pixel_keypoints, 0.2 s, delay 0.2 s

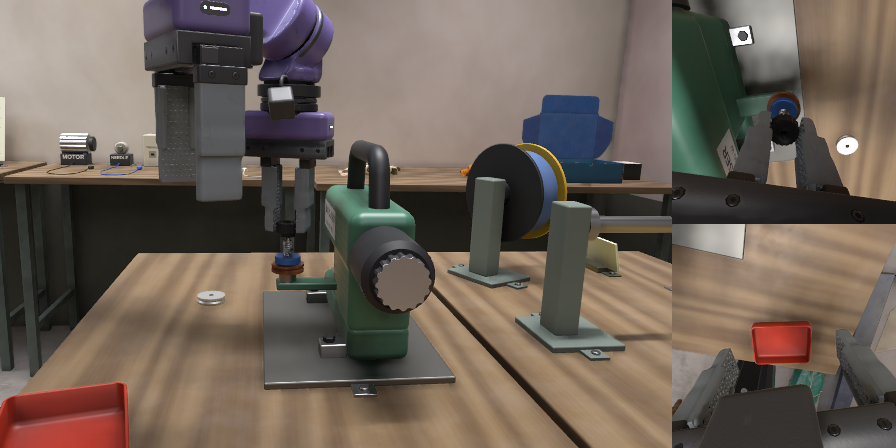R -101 -37 415, -3 98 19, 49 18 -85, 94. L -55 -5 660, -3 98 19, -98 -6 18, 25. Base. Camera 262, 3 -98 -19

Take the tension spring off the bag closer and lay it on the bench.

R356163499 L453330499445490482458487515
